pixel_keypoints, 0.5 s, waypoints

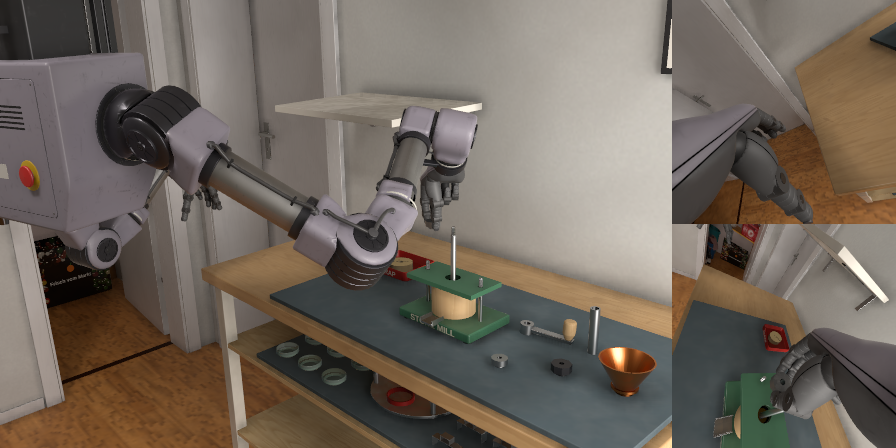R 194 -6 1338, 5 95 31, -9 -30 95, 21, tips 15 29 124, 22 66 125, 5 64 125, -12 42 56, -28 40 51. L -360 -35 1789, 5 95 30, -57 28 -78, 96, tips 15 12 123, 26 -105 124, 5 -106 125, -16 -106 122, -40 -102 103. Base. Camera 641, -5 -95 -30

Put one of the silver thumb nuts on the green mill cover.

R590451553591537557588531545t502516495i499491498m500492497r500500500l500500500 L360414500349488500380471500 B500500500
